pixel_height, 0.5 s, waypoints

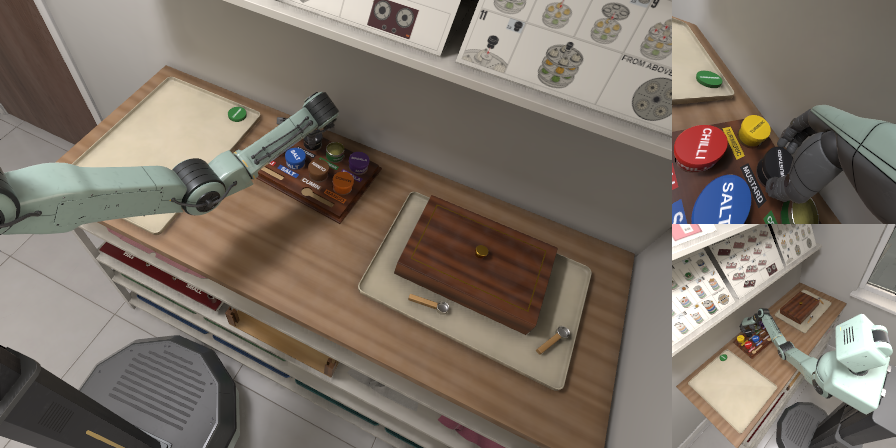R -17 1003 984, -1 100 8, 1 -8 100, 53, tips 20 19 149, 31 91 150, 8 91 150, -13 51 69. Base. Camera 1075, 4 83 55, 100 -5 0

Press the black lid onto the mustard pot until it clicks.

R311132069489500500485t501507499i499497499m500497499r500500500 B500500500
